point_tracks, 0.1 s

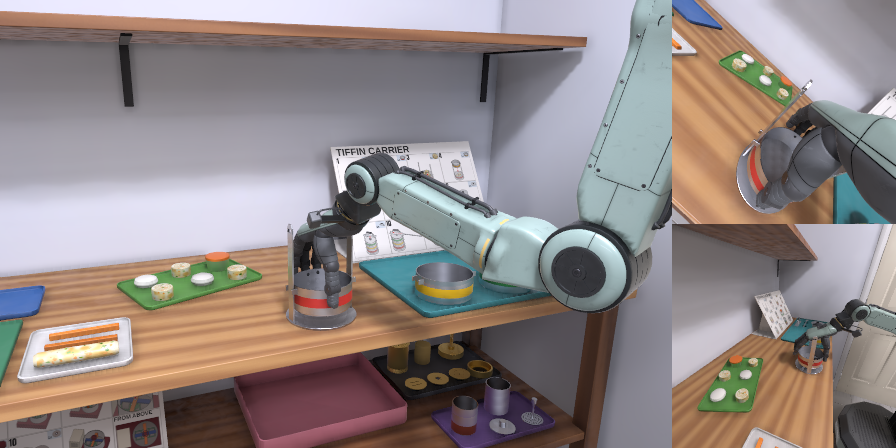R -36 112 994, -5 94 33, -53 -30 79, 115, tips 23 -7 148, 27 132 145, 4 122 148, -17 116 146. Base. Camera 433, 1 -97 -26
0: (318.0, 222.4, 0.955)
1: (334.9, 298.3, 0.941)
2: (298.2, 269.9, 1.047)
3: (0.023, -0.007, 0.148)
4: (0.027, 0.132, 0.145)
5: (0.004, 0.122, 0.148)
6: (-0.017, 0.116, 0.146)
base: (0.000, 0.000, 0.000)

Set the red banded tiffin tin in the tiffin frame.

0: (318.1, 228.4, 0.958)
1: (332.6, 302.5, 0.950)
2: (300.1, 276.5, 1.045)
3: (0.021, 0.003, 0.149)
5: (0.005, 0.114, 0.149)
6: (-0.017, 0.111, 0.147)
